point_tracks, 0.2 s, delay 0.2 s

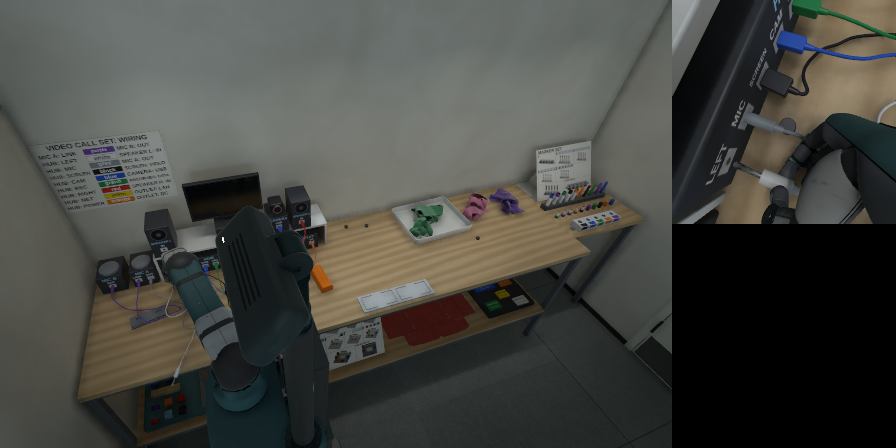R -707 258 1572, -79 28 55, 61 44 66, 2, tips 17 34 107, 18 57 108, 6 45 63. Base. Camera 1282, 3 -75 -66
0: (186.9, 277.3, 1.506)
1: (168.9, 281.8, 1.564)
2: (173.6, 283.6, 1.579)
3: (0.017, 0.034, 0.107)
4: (0.018, 0.057, 0.108)
5: (0.006, 0.045, 0.063)
base: (0.000, 0.000, 0.000)

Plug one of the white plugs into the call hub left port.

0: (186.7, 275.9, 1.510)
1: (169.1, 280.8, 1.569)
2: (173.3, 282.4, 1.582)
3: (0.018, 0.045, 0.102)
4: (0.020, 0.047, 0.102)
base: (0.000, 0.000, -0.001)
